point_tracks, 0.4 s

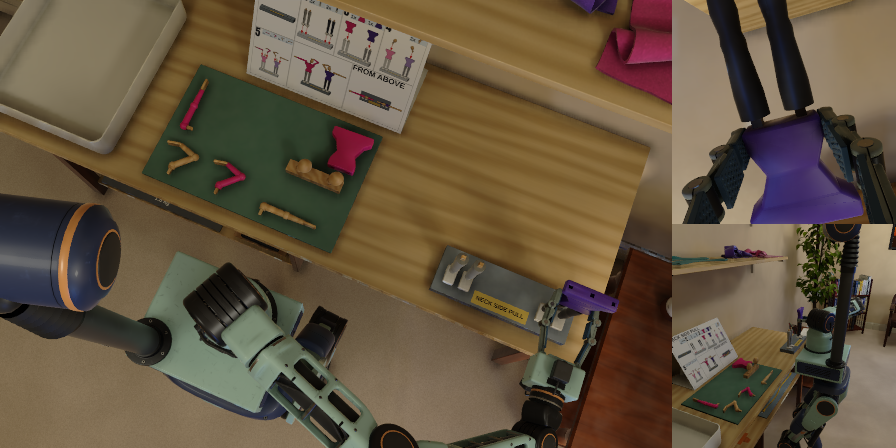R 480 167 1301, 40 -86 33, -92 -38 11, 65. Base. Camera 1481, 0 -27 -96
0: (556.8, 361.1, 1.261)
1: (594.1, 314.3, 1.296)
2: (553.5, 297.4, 1.305)
base: (0.000, 0.000, 0.000)

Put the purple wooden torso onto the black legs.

0: (555.6, 361.3, 1.268)
1: (590.5, 313.7, 1.304)
2: (554.7, 298.8, 1.312)
